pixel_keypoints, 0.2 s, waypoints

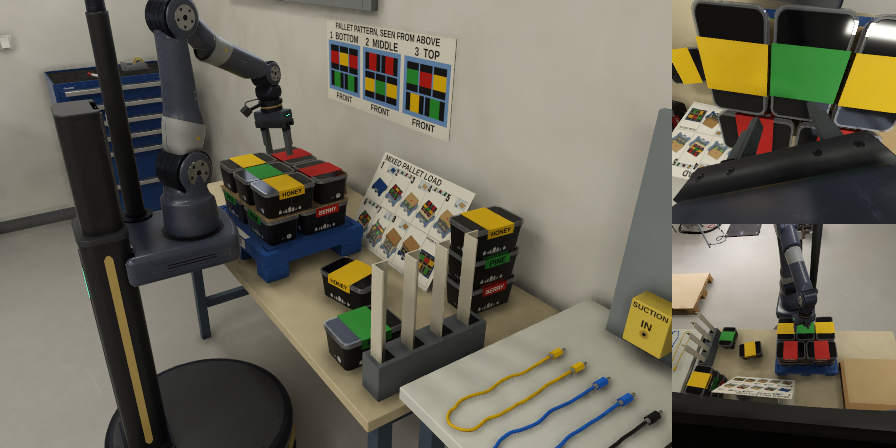R -169 -219 1635, 13 92 38, -82 -11 57, 67. Base. Camera 841, -2 -90 -44

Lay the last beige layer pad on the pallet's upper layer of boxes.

R429321535447377541433379526 B500500500
